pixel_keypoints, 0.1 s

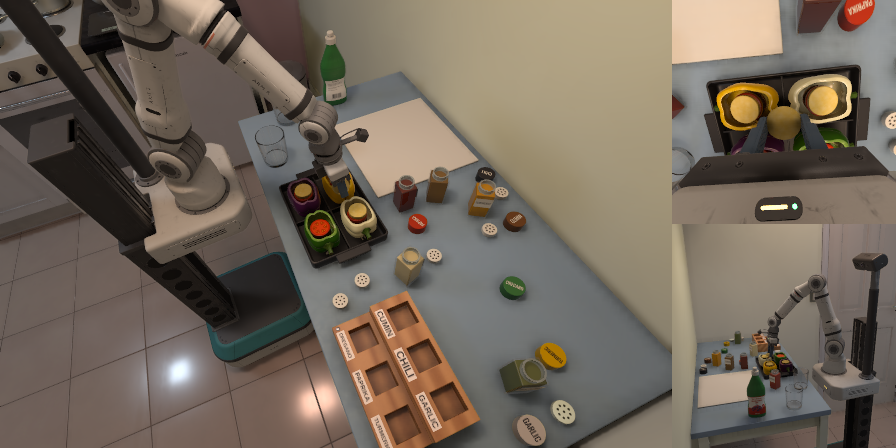R 11 -102 888, 21 50 84, 38 75 -54, 46. Base. Camera 787, -7 -56 -83

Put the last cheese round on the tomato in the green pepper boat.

R481422470488453472497477475
